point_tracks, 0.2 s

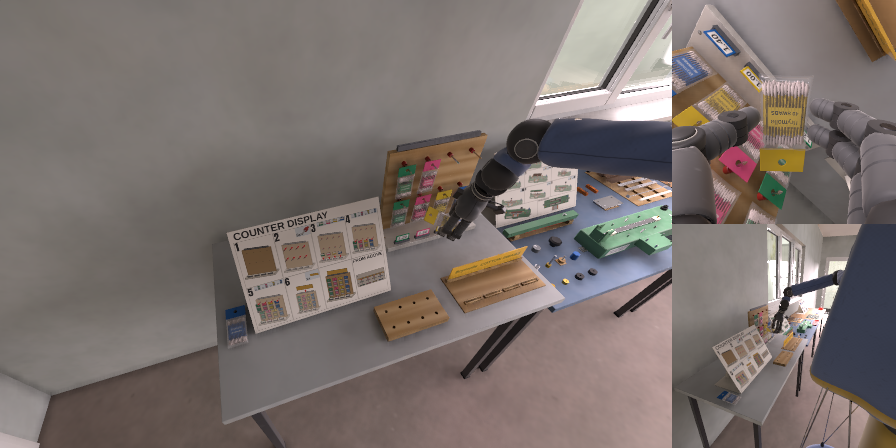R 354 -8 932, -9 41 91, -44 80 -40, 51, tips 0 -37 177, 15 36 178, -15 37 177. Base. Camera 1595, 0 -71 -70
0: (468.5, 202.2, 0.823)
1: (452.9, 211.6, 0.946)
2: (446.2, 229.8, 0.918)
3: (0.000, -0.037, 0.177)
4: (0.015, 0.036, 0.178)
5: (-0.015, 0.037, 0.177)
base: (0.000, 0.000, 0.000)

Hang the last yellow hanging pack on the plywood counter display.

0: (483.1, 195.1, 0.800)
1: (464.3, 204.5, 0.921)
2: (454.1, 216.6, 0.904)
3: (0.000, -0.030, 0.175)
4: (0.015, 0.028, 0.177)
5: (-0.015, 0.034, 0.177)
